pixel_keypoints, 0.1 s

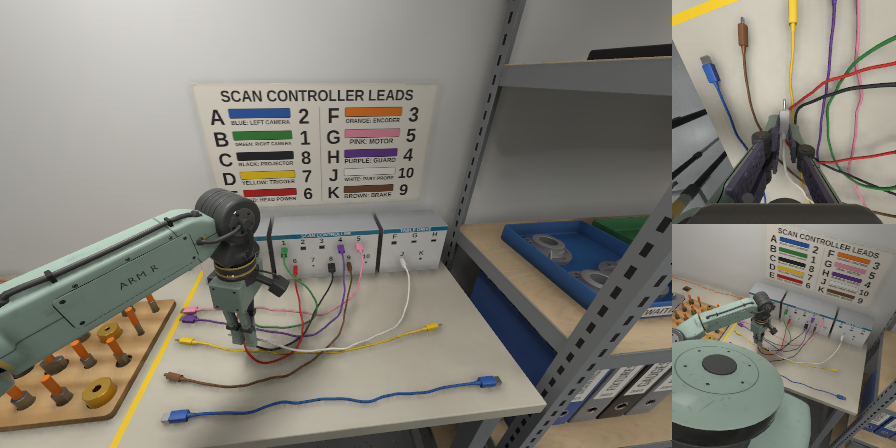R -168 205 497, -4 89 46, 17 -45 88, 11. Base. Camera 490, 0 -87 -49

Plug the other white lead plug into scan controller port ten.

R442553563440634560447624538 B500500500
